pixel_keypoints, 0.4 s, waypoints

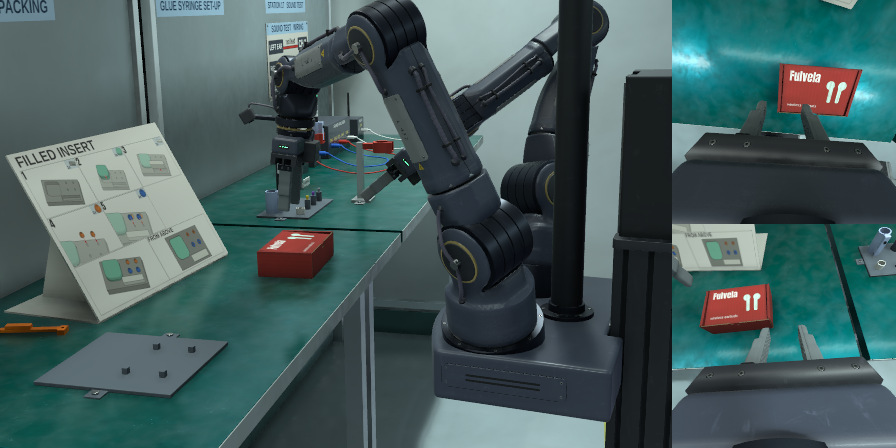R 68 -64 1748, -72 60 34, 26 -23 94, 40. L -84 -42 1597, -9 96 26, 25 -23 94, 50. Base. Camera 1321, -3 -97 -23

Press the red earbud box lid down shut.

done
